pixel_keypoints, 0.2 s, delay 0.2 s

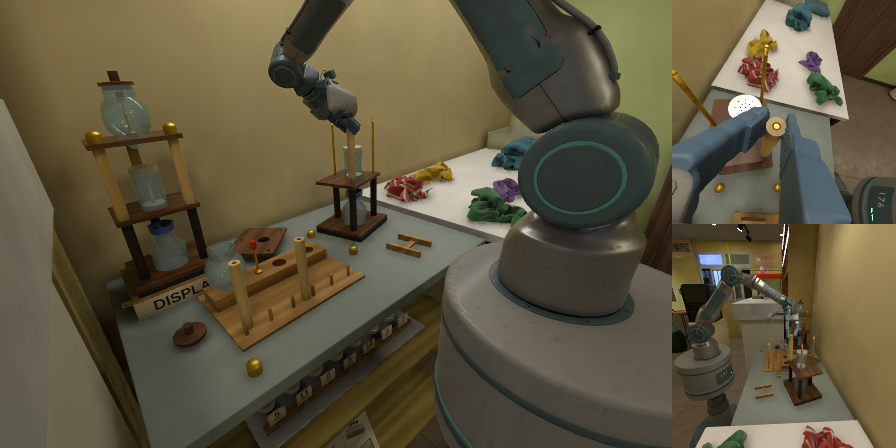R 50 -270 863, 65 37 67, 60 29 -74, 20. Base. Camera 453, -6 -91 -41

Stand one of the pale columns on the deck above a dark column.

R489329511513367506520369515 B500500500
